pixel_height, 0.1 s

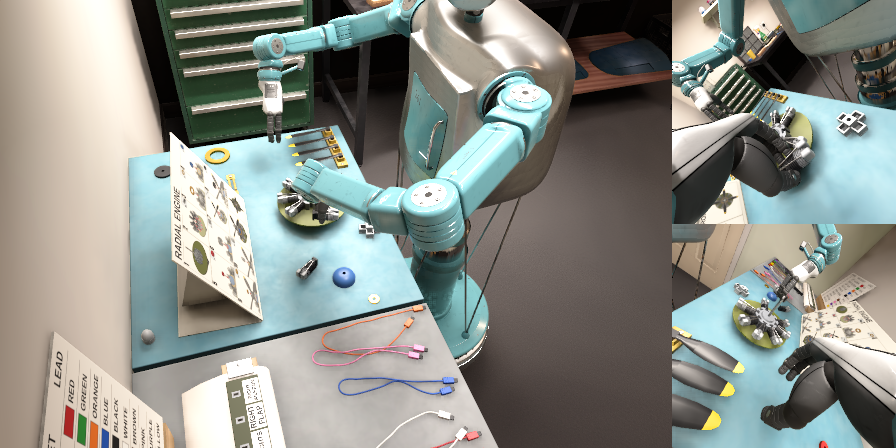R -152 849 1174, 0 100 0, 1 0 -100, 52, tips 15 13 124, 21 80 126, 4 80 125. L -19 865 865, 0 100 0, -1 0 -100, 18, tips 15 -29 124, 22 -62 126, 5 -63 125. Base. Camera 962, 1 72 69, 100 -2 0

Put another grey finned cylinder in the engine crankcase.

R276130112t500500500i500501500m500499500 L327196099500520499485t503475491i498518493m499507497 B500500500
